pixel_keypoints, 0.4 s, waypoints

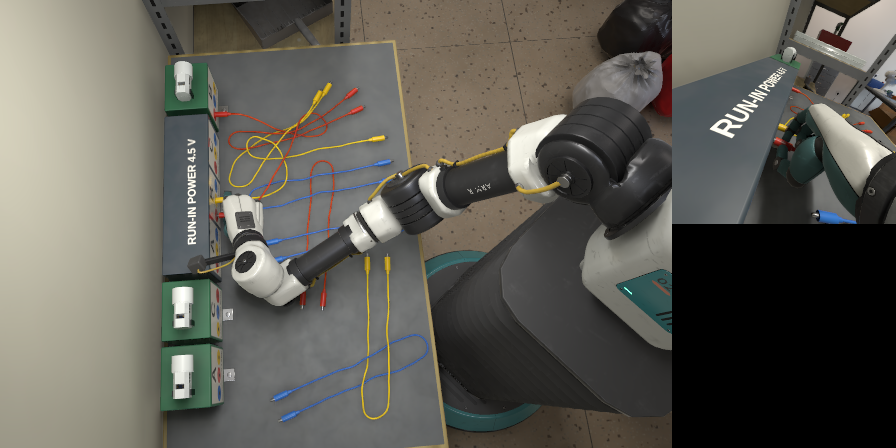R -229 -19 1111, -35 0 94, -5 -100 -2, 0, tips 19 36 106, 19 56 108, 7 45 63, -10 43 56, -22 42 51. Base. Camera 1094, 0 -29 -96

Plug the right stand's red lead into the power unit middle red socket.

R397485497387494497386480497t505524483i505478483m500500500r500500500l500500500 B500500500
